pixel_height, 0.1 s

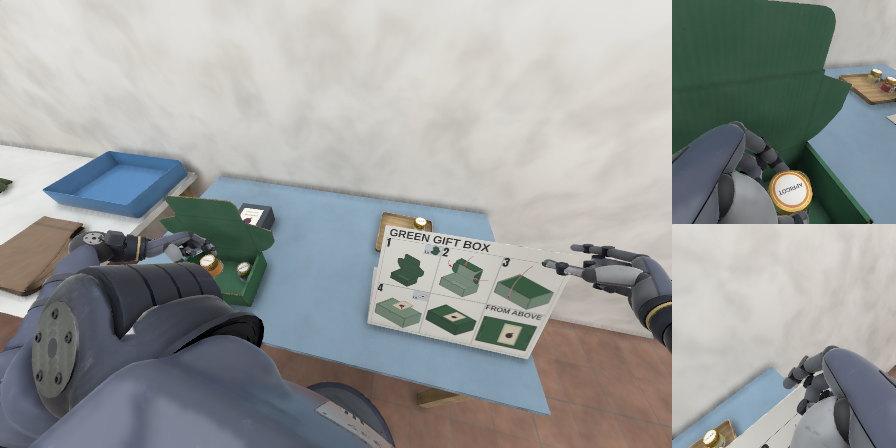R 426 348 231, -35 56 75, 91 -1 42, 44, tips 15 6 125, 15 88 126, 6 44 74, -10 40 66, -21 39 59. L -358 530 339, 66 72 -23, -33 0 -94, 24, tips 16 -20 124, 15 -72 125, 6 -45 63, -10 -43 56, -22 -42 51. Base. Head 35 48. Camera 675, 0 74 67, 100 0 0

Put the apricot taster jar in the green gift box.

R566256327i500499500m500500500r500500501l500500501 L206260146500500500485t502483496i502517496m500501500r500500500l501500500 B500500500
